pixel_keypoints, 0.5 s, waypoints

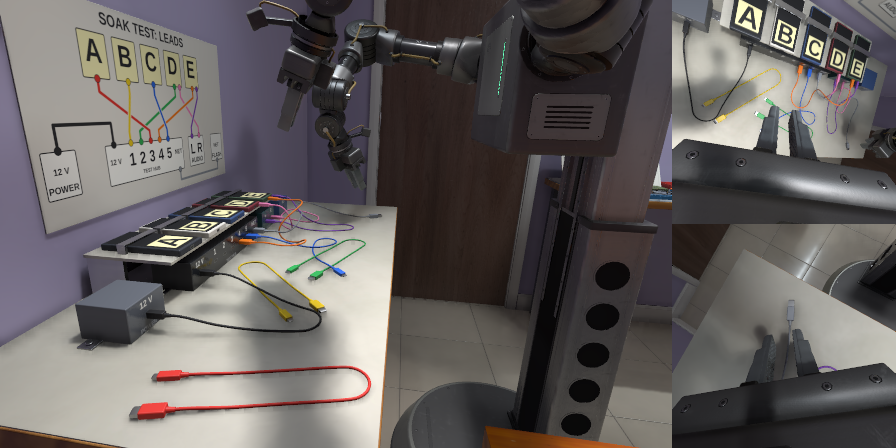R 68 -119 1142, 40 76 51, 55 25 -80, 23. L -82 -174 637, -36 73 58, 16 -56 81, 14. Base. Camera 321, 2 -96 -29

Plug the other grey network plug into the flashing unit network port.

R515427546529473534535478530 L473238500 B500500500
